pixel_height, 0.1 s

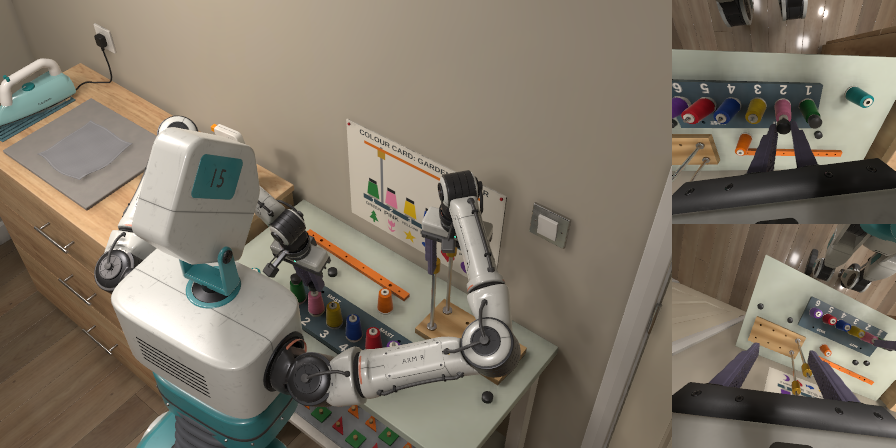R 177 1227 1072, 3 100 8, -90 0 44, 90. L -135 1421 1232, 14 97 22, -85 0 52, 25. Base. Camera 1554, -4 70 71, 100 6 0

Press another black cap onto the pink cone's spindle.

R454273327 L312282130500500500476
